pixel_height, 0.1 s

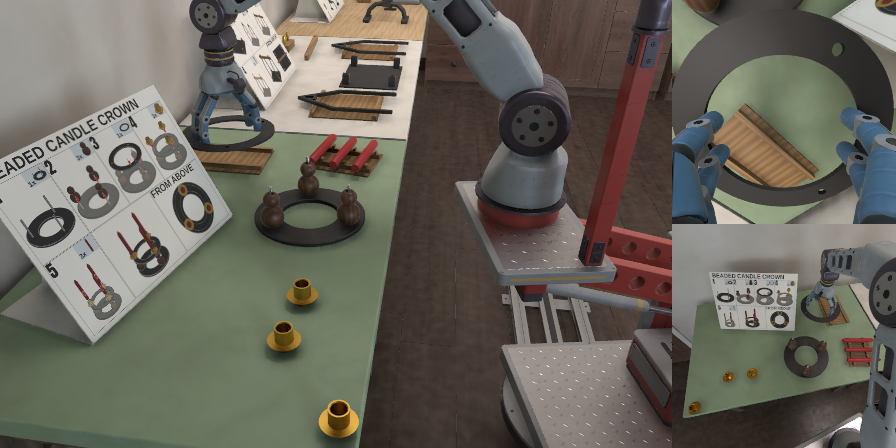R -237 509 1234, 0 100 2, -79 2 -61, 109, tips 18 -64 148, 18 61 148, -18 61 149, -18 -64 149. Base. Camera 644, 0 52 86, 100 0 0

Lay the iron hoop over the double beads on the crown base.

R242131145501534501517t500480493i500522492m500521493r500483493 B500500500
